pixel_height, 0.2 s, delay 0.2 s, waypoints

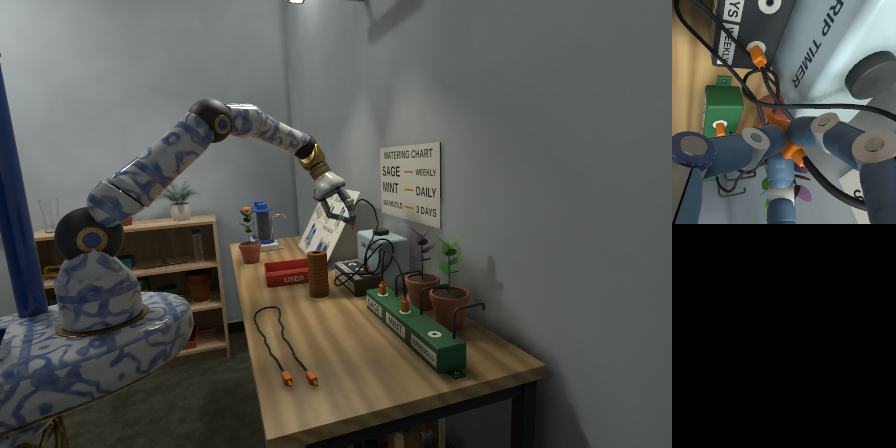R 32 173 1075, 49 85 -21, 87 -47 13, 6, tips 0 -7 143, 12 4 145, -12 4 145. Base. Camera 384, -1 17 99, 100 5 0

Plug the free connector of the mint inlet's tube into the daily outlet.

R348245111526532483494t500504498i477495487m523495487 B500500500
